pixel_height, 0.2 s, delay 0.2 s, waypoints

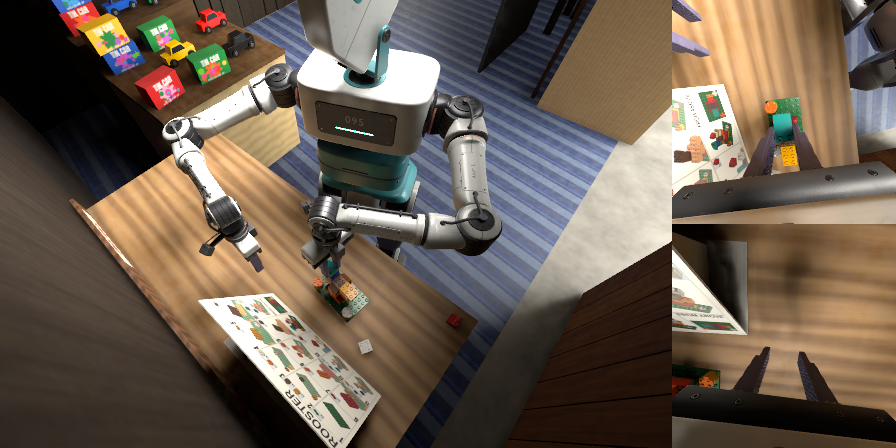R -287 855 425, 0 100 0, -68 0 73, 51. L -49 801 372, 0 100 0, 73 0 68, 30. Base. Camera 938, -4 84 54, 100 4 0

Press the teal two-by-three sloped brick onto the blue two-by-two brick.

R253260084500501500500 L331267134500500500490 B500500500
